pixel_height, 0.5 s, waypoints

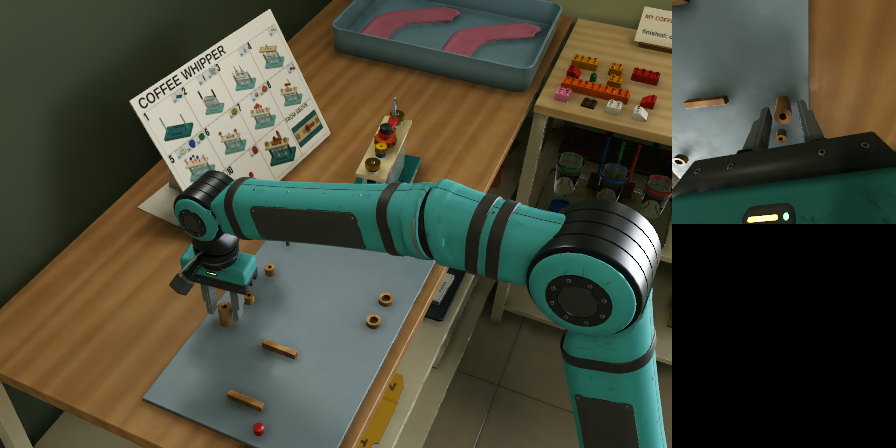R -180 940 840, 0 100 0, -95 0 32, 36. Camera 980, 0 67 75, 100 -1 0

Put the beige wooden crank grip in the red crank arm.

R224310035500500500464
